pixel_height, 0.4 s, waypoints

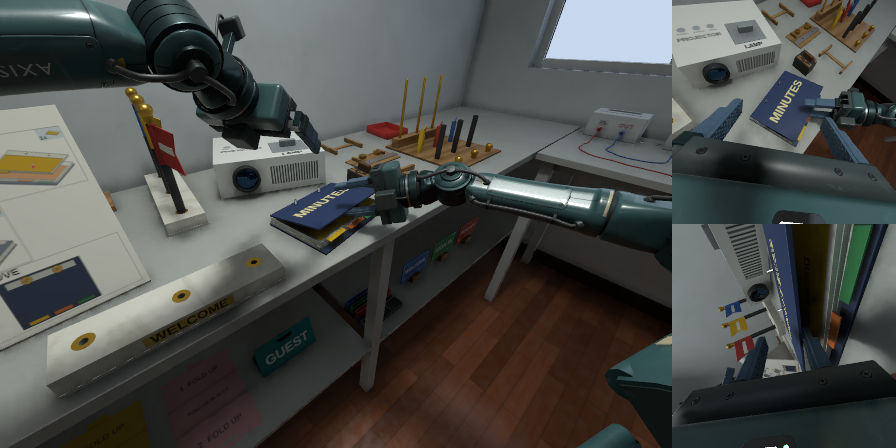R 18 281 508, -90 31 30, 27 95 -18, 47. L -90 140 444, 24 65 72, 95 -1 -31, 110. Base. Head -22 34. Camera 350, 0 56 83, 100 0 0

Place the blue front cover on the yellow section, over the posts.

R346201065498498471503 L279141210 B500500500
